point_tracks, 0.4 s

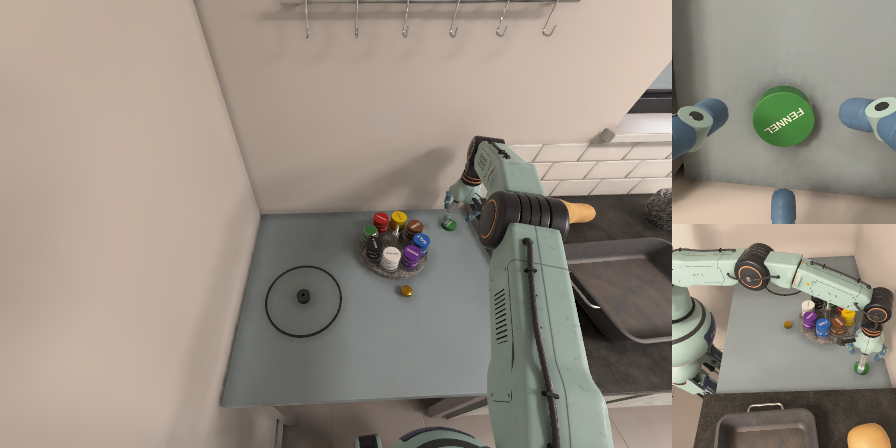R 408 -30 886, 0 68 74, -94 -25 23, 78, tips 0 -47 146, 40 23 147, -41 23 147. Base. Camera 692, 0 -68 -74
0: (466.0, 187.2, 0.798)
1: (468.0, 217.7, 0.875)
2: (438.4, 210.8, 0.898)
3: (0.000, -0.047, 0.146)
4: (0.040, 0.023, 0.147)
5: (-0.041, 0.023, 0.147)
base: (0.000, 0.000, 0.000)

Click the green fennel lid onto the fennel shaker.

0: (461.8, 194.9, 0.824)
1: (460.3, 222.9, 0.904)
2: (439.1, 217.8, 0.921)
3: (0.000, -0.034, 0.147)
4: (0.029, 0.017, 0.147)
5: (-0.029, 0.017, 0.147)
